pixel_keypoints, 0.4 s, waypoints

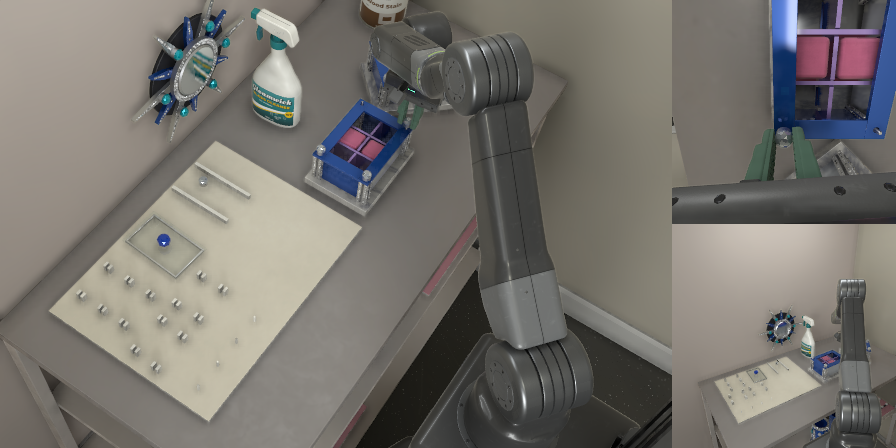R 142 -205 1740, -8 56 83, -88 -42 20, 17. Base. Camera 1445, 8 -55 -83

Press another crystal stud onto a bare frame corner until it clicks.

R580286505574351506566345504
